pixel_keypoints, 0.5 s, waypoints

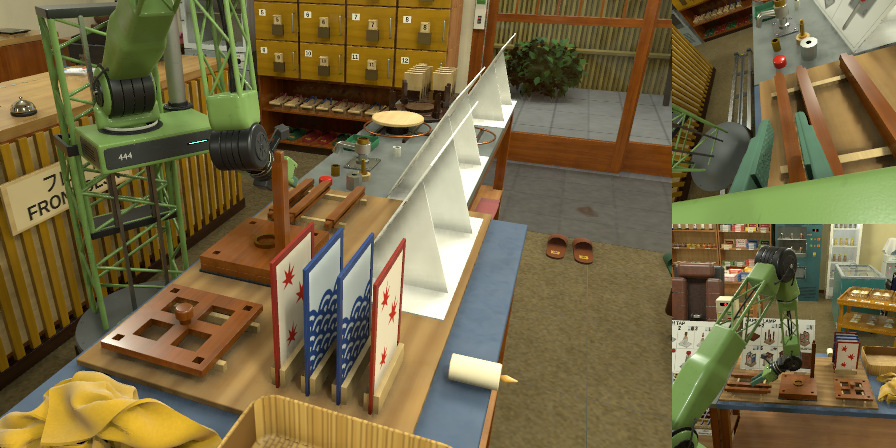R -111 -96 1315, 30 20 93, 93 17 -33, 29. Base. Camera 566, 1 -90 -43

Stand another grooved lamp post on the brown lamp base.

R430450519 B500500500
